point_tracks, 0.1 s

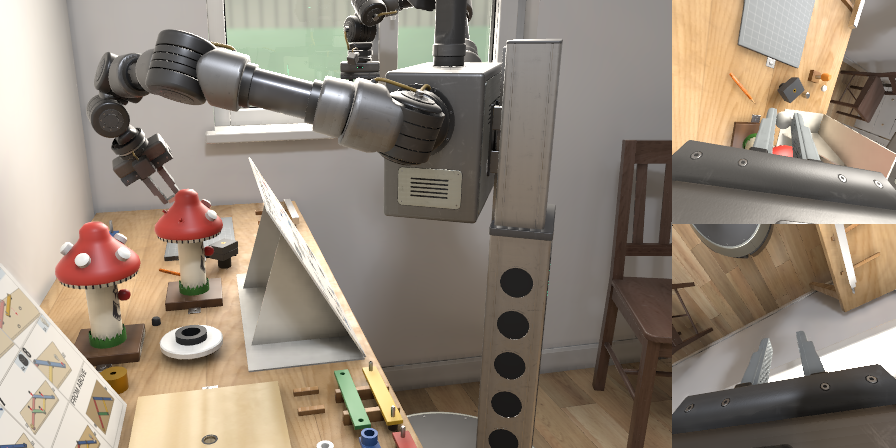R 70 -344 1791, 1 96 29, -100 0 6, 33. L -354 -64 1318, 41 70 59, 85 -52 3, 21. Camera 518, -1 -95 -30
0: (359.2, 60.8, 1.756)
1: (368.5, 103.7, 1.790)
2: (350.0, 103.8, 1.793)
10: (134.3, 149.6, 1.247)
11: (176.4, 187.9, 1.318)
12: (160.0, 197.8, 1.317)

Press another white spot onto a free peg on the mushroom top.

0: (359.1, 60.8, 1.756)
1: (368.5, 103.7, 1.789)
2: (350.0, 103.8, 1.792)
10: (115.1, 146.8, 1.185)
11: (157.3, 187.2, 1.261)
12: (149.4, 193.8, 1.256)
